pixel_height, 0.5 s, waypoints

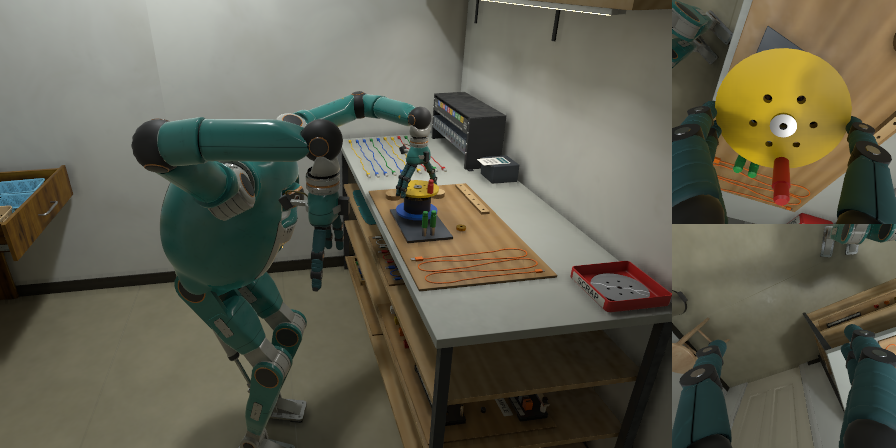R -31 489 823, 0 100 0, 21 0 98, 126, tips 0 -75 146, 12 74 147, -12 74 147. L 258 655 1569, 2 100 -2, 82 0 58, 126, tips 0 77 144, 12 -76 145, -12 -76 145. Base. Camera 785, -1 45 89, 100 2 0

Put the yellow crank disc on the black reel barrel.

R325260296 L417189122500500500495t500482506i500514505m500514505 B500500500
